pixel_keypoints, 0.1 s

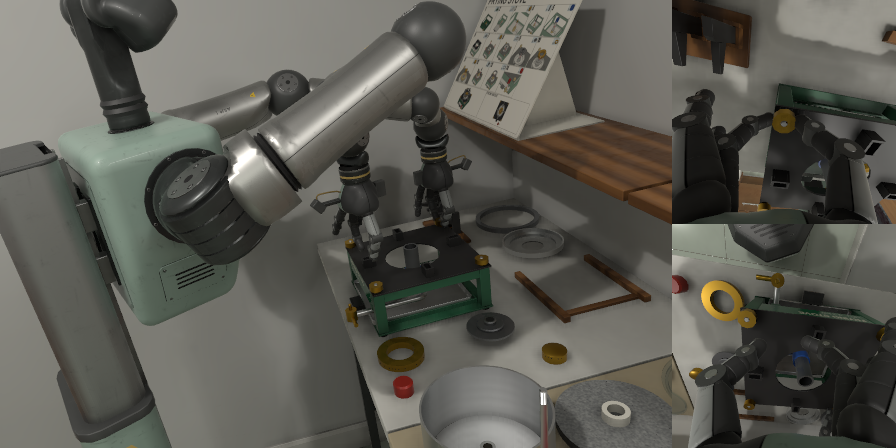R 62 49 1091, 16 91 38, -39 -29 87, 38, tips 0 -29 144, 23 102 129, 0 27 146, -23 100 131. L 251 -13 1293, 17 91 39, 30 33 -90, 20, tips 0 20 144, 23 -81 144, 0 -18 146, -23 -78 145. Base. Camera 1448, -17 -91 -38

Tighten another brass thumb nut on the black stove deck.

R521452500537543497522526502t500500500i500500500m500500500r500502498 L598419500604492505601487495t500478490i500500500m500534482r500500499 B500500500
